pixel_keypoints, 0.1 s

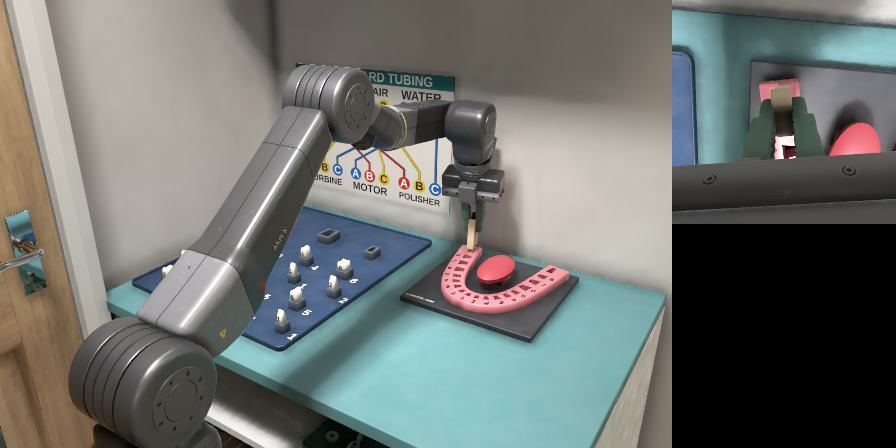R 276 0 1251, 13 82 56, 89 15 -43, 13. Base. Camera 595, -4 -92 -40

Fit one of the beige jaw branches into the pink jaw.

R635428503630503500640506505 B500500500
